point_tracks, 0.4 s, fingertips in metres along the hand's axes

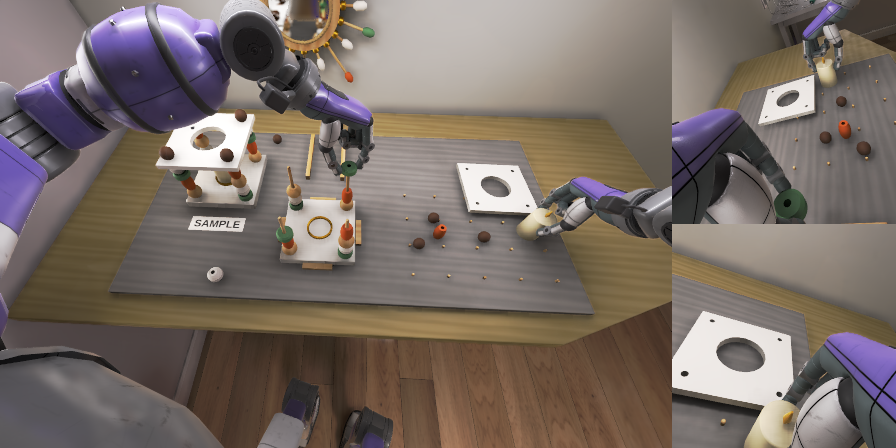R 394 -9 509, -19 44 88, 34 -81 48, 24, tips 15 20 124, 15 74 126, 7 44 74, -10 40 65. L 22 -101 456, 7 66 75, -94 30 -17, 13, tips 15 -27 124, 15 -66 126, 7 -44 65, -10 -42 57. Base. Head 20 59. Camera 494, 0 -52 -86
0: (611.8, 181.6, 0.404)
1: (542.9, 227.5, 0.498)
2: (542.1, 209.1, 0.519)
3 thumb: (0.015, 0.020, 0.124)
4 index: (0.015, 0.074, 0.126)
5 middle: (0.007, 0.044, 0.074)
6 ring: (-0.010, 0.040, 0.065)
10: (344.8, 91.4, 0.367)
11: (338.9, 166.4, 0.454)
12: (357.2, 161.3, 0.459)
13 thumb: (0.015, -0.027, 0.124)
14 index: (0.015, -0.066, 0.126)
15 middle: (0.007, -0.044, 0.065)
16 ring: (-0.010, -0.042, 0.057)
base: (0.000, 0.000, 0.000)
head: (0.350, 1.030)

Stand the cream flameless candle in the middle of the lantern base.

0: (612.5, 181.2, 0.403)
1: (543.1, 223.7, 0.501)
2: (542.7, 212.2, 0.515)
3 thumb: (0.016, 0.032, 0.122)
4 index: (0.017, 0.061, 0.123)
5 middle: (0.007, 0.044, 0.071)
6 ring: (-0.010, 0.040, 0.062)
10: (343.8, 118.9, 0.405)
11: (342.0, 182.2, 0.493)
12: (352.1, 179.2, 0.496)
13 thumb: (0.015, -0.029, 0.124)
14 index: (0.015, -0.062, 0.125)
15 middle: (0.007, -0.044, 0.064)
16 ring: (-0.010, -0.042, 0.058)
head: (0.350, 1.028)
